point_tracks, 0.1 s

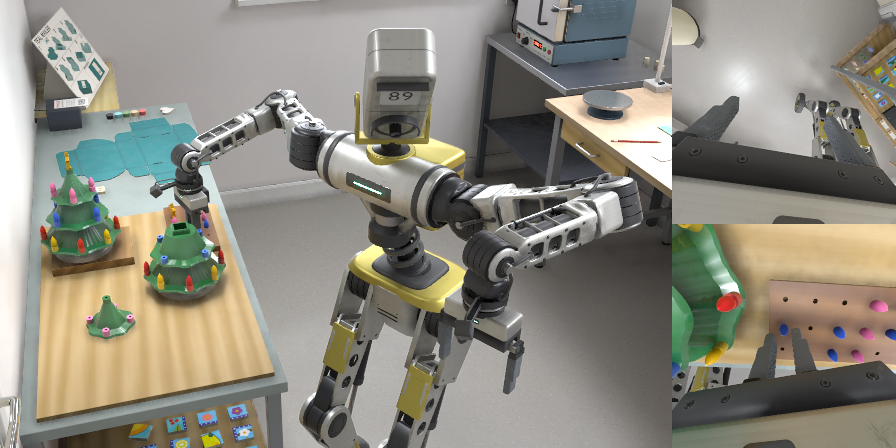R -367 17 2060, 0 86 51, -54 -43 72, 21. L 221 226 1255, 0 86 51, -74 -35 58, 110. Base. Camera 1942, 0 -86 -51
0: (188.8, 188.8, 1.999)
1: (196.5, 233.0, 2.046)
2: (190.0, 226.2, 2.075)
10: (482.5, 304.8, 1.194)
11: (441.5, 348.2, 1.293)
12: (510.9, 385.2, 1.218)
base: (0.000, 0.000, 0.000)

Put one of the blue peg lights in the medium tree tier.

0: (189.0, 190.9, 2.002)
1: (196.7, 235.0, 2.049)
2: (190.2, 228.2, 2.078)
